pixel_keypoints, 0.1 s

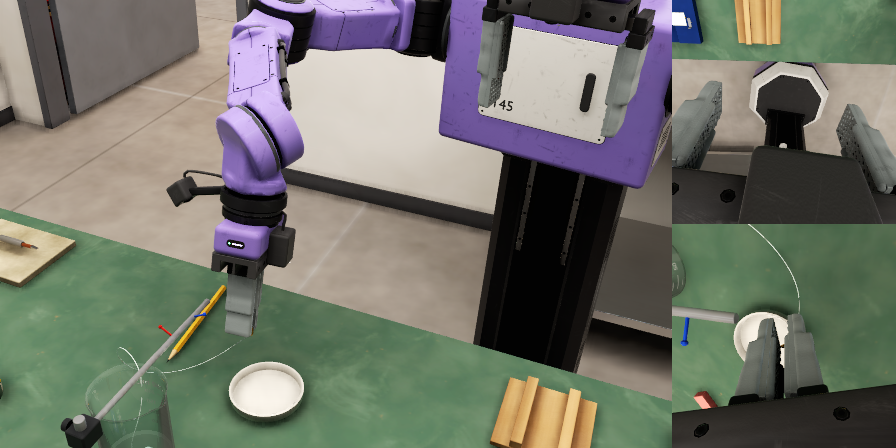R -105 107 793, -13 94 32, 20 -29 94, 9. L 178 -101 592, -2 84 54, -84 -30 45, 94. Camera 588, 2 -84 -54

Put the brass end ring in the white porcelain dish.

R425546466418706476426689471 L740116500
